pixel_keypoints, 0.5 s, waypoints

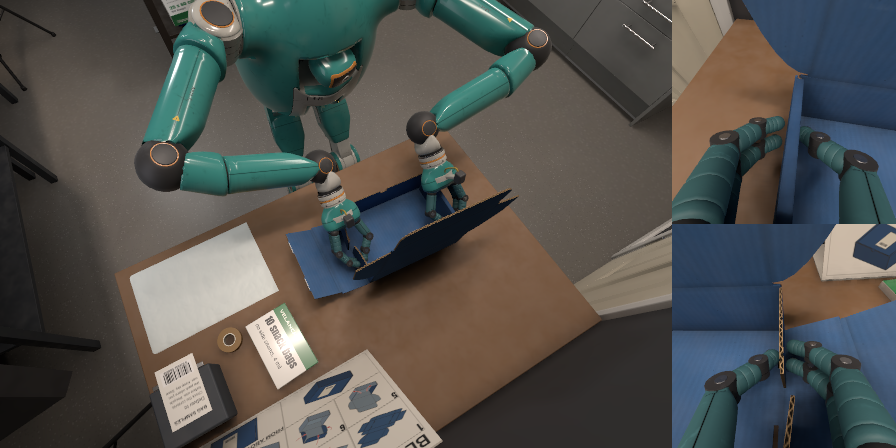R 53 81 813, 38 88 30, -87 45 -20, 6, tips 0 -13 146, 12 11 146, -12 9 146. L 285 -14 848, 39 86 34, -85 48 -23, 14, tips 0 23 145, 12 -7 145, -12 -9 146. Base. Camera 808, 1 -40 -92

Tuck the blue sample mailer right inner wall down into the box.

R502483502530543504512556498t500490499i500510500m500515501 L605399427604482430631457443t500517501i500470502m500472501 B500500500
